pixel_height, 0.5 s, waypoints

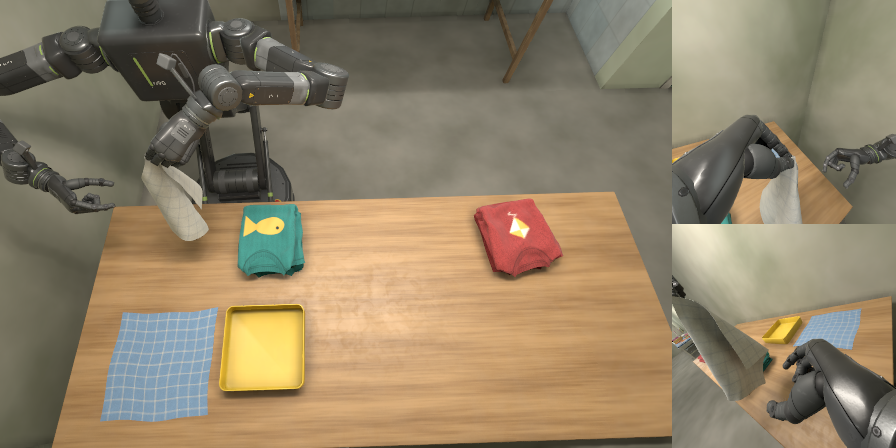R -627 854 487, 86 42 27, 30 0 -95, 35, tips 15 12 125, 15 81 125, 6 43 74, -10 40 66, -22 40 59. L -413 656 474, -72 69 3, 22 18 96, 0, tips 15 -41 125, 17 -51 125, 7 -45 63, -10 -43 56, -22 -42 51. Base. Camera 1074, -1 91 42, 100 1 0

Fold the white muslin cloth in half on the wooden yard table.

R109194220500502499501t500501500i500500500m500501499r500500500l500500500 L150154418500497500500t503475489i505523489m500500500r500500500l501501500 B500500500
